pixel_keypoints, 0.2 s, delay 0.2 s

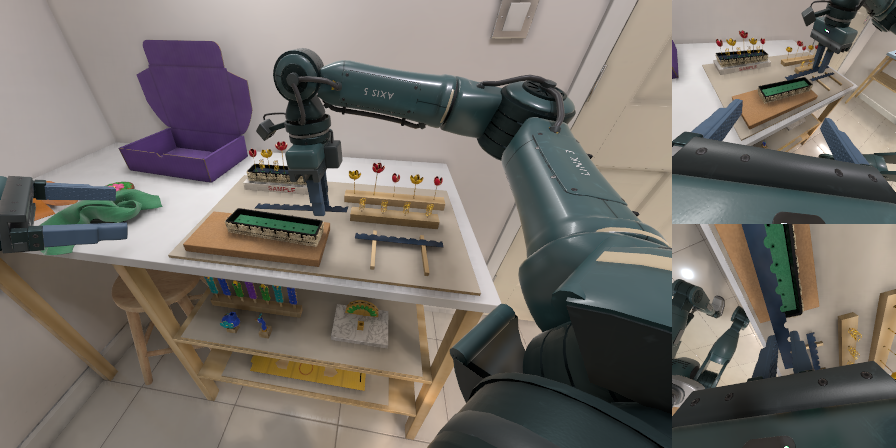R -27 -34 488, 10 81 57, 22 -58 79, 18. L -317 -19 377, 71 -4 70, 63 47 -62, 110. Base. Head -35 37. Camera 1184, 0 -80 -60

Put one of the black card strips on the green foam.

R433374534446476533453462522 L138480500281513500270451500 B500500500
